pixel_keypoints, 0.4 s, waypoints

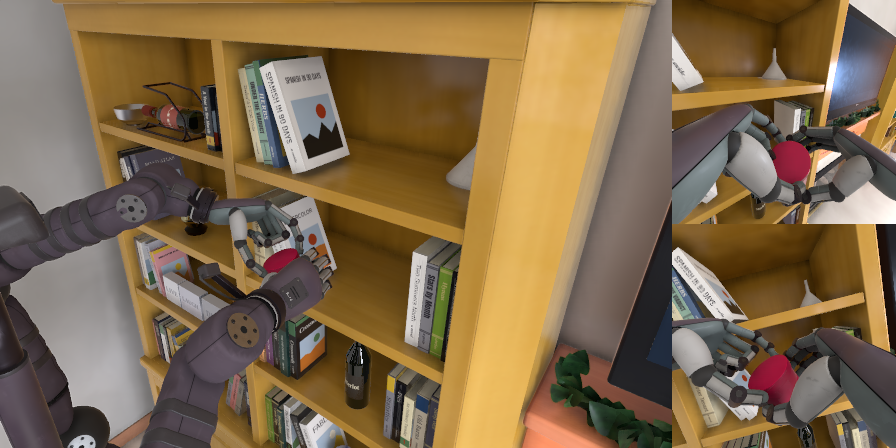R -85 87 790, -15 4 99, 84 -52 14, 54, tips 16 7 140, 22 76 141, 4 76 141, -12 74 136, -27 71 121. L -99 61 780, 56 82 -8, -78 50 -37, 37, tips 15 -5 140, 14 -80 141, 7 -35 76, -9 -32 67, -22 -33 60. Camera 1934, 1 -90 -43

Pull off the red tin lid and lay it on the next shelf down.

R455580500438585502466558499t501539491i498476494m500487497r501494499l500500500 L403457494430551497450532490t502461493i504540487m500500493r500499494l500498495
